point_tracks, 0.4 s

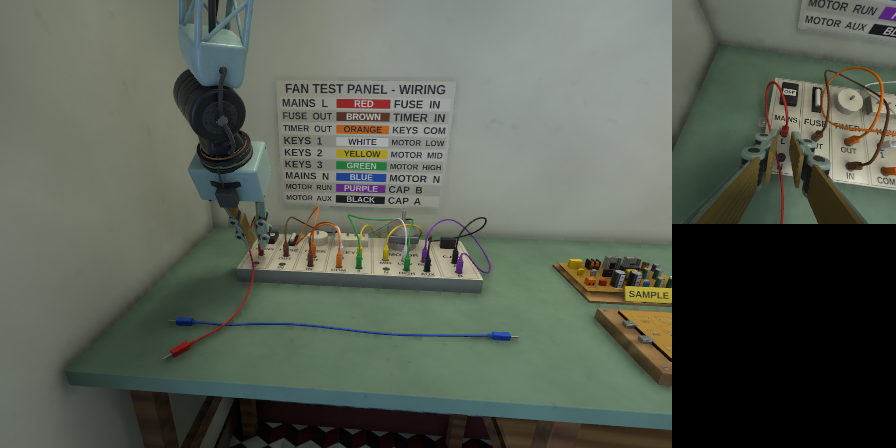R -179 31 809, 3 62 78, 100 4 -7, 20. Base. Camera 416, 1 -93 -36
0: (242.2, 200.6, 0.716)
1: (245.9, 236.4, 0.811)
2: (263.4, 237.1, 0.808)
base: (0.000, 0.000, 0.000)

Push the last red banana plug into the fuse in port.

0: (244.6, 174.3, 0.672)
1: (239.1, 216.8, 0.760)
2: (257.5, 220.9, 0.758)
